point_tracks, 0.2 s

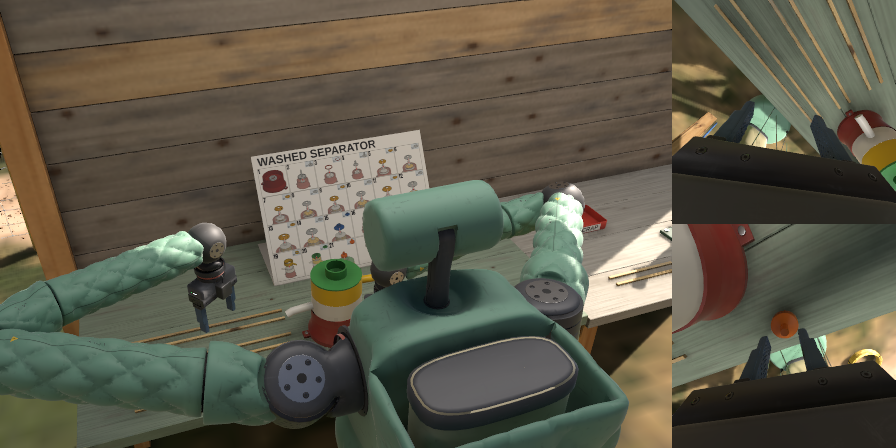R 131 286 1641, 1 84 54, 99 -10 12, 40. L -277 216 1470, 2 84 55, 56 -46 69, 79. Base. Camera 1199, -2 -84 -54
0: (386.3, 296.3, 1.576)
1: (373.8, 333.2, 1.637)
2: (396.0, 330.6, 1.644)
10: (210.1, 274.3, 1.404)
11: (231.2, 303.1, 1.504)
12: (202.1, 327.0, 1.436)
base: (0.000, 0.000, 0.000)

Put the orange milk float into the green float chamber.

0: (386.1, 303.4, 1.588)
1: (373.8, 339.7, 1.650)
2: (395.8, 337.1, 1.657)
10: (210.3, 274.3, 1.405)
11: (231.2, 303.1, 1.504)
12: (202.2, 327.0, 1.436)
